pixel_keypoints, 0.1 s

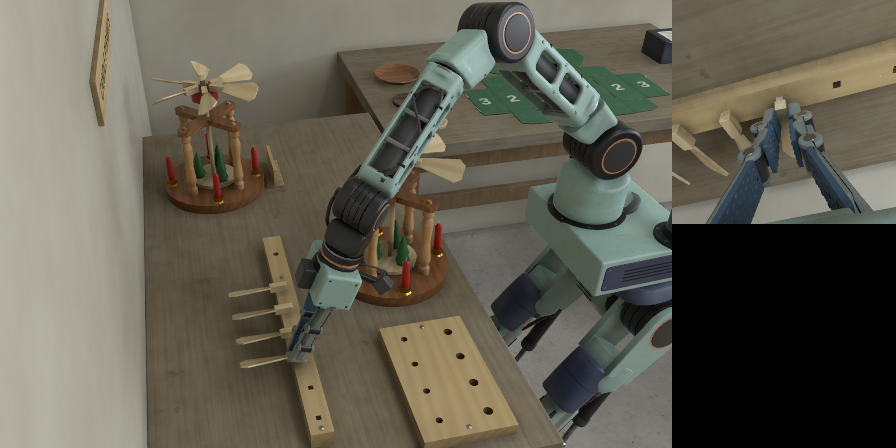R -60 201 1172, -35 81 47, 22 56 -80, 11. Base. Camera 900, -1 -82 -58

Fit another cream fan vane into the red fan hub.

R488570481462649480463662487 B500500500
